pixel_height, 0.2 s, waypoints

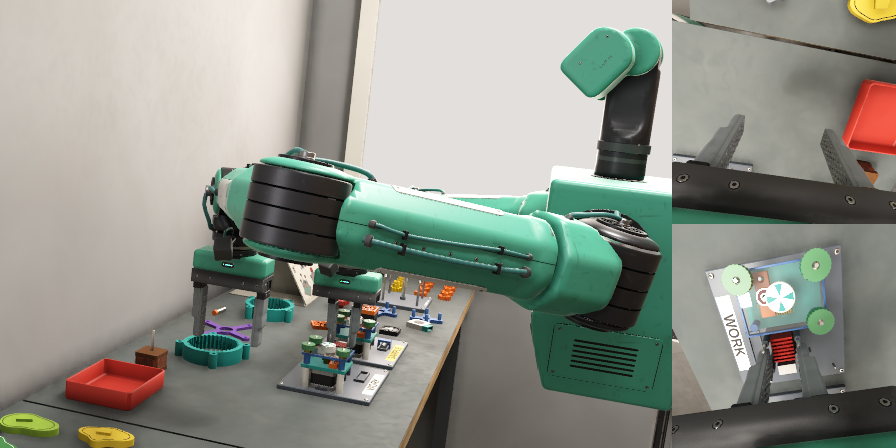R 54 419 1402, 0 100 0, -97 0 25, 26. L -123 364 1191, 0 100 0, -97 0 26, 80. Base. Camera 493, 2 15 99, 99 -10 0

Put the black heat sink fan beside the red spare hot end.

R345315111 L227331128 B500500500
